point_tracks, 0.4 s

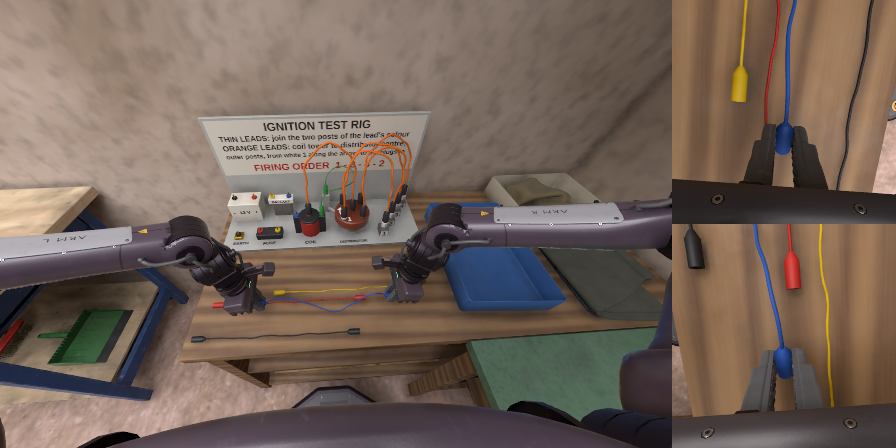R 150 194 619, -20 66 73, -6 -75 66, 13. L -204 213 602, 19 64 75, 9 75 -66, 13. Base. Head -3 48. Camera 643, 0 -67 -75
0: (408.2, 271.7, 0.531)
1: (390.7, 299.1, 0.608)
2: (388.1, 287.7, 0.630)
10: (235.9, 282.7, 0.513)
11: (258.3, 308.4, 0.591)
12: (259.9, 296.3, 0.613)
base: (0.000, 0.000, 0.000)
head: (-0.058, 0.839)

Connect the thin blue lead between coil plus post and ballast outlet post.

0: (409.0, 262.0, 0.513)
1: (377.2, 279.6, 0.599)
2: (377.9, 272.5, 0.611)
10: (228.2, 261.0, 0.513)
11: (264.3, 276.6, 0.604)
12: (263.3, 270.1, 0.615)
